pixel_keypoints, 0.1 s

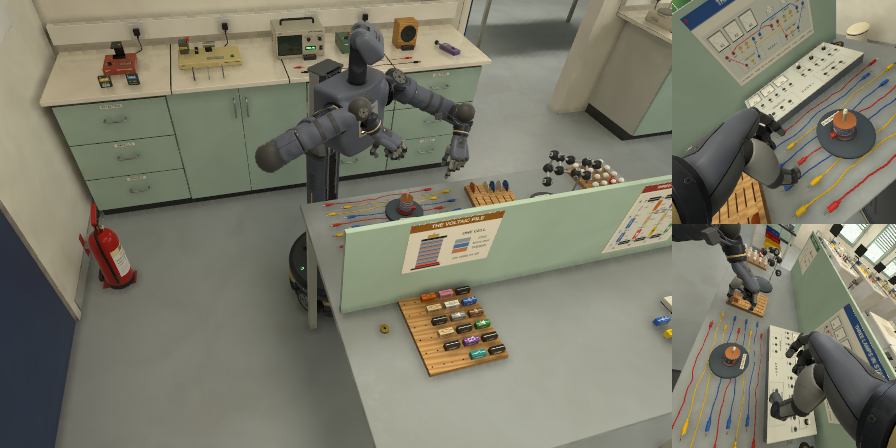R 175 -226 1511, -2 63 77, 99 12 -7, 40, tips 15 9 116, 15 85 117, 7 43 74, -10 40 66, -22 39 60. L 425 -213 1736, -25 67 70, -3 -72 69, 38, tips 15 -10 124, 15 -83 125, 6 -43 74, -10 -40 66, -21 -39 59. Base. Camera 1238, 3 -71 -70

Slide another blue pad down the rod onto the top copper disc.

R554357500539398500560401500t500500500i500501501m500500500r500500500l500500500 L628377507616405510621422506t500500500i500500500m500500500r500500499l500500500
